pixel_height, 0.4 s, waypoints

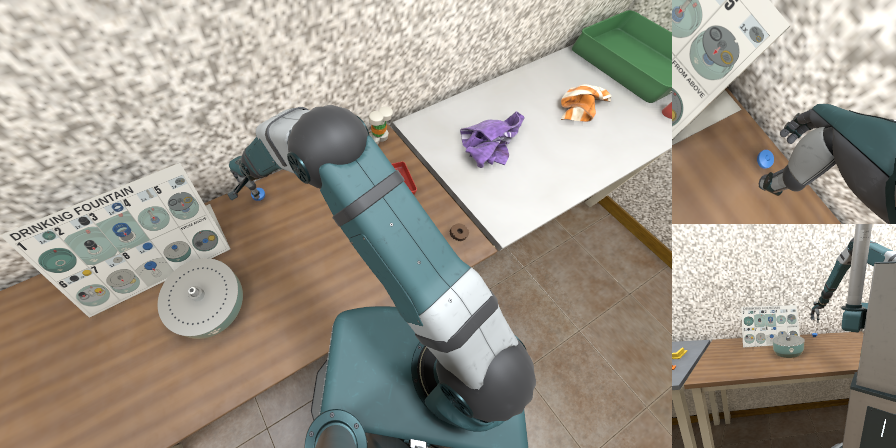R -252 762 529, 0 100 0, -65 0 76, 65, tips 15 7 125, 22 87 125, 4 86 125. Base. Camera 923, 0 88 47, 100 0 0

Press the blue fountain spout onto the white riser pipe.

R251180103500506501499t500500500i500501500m500500500
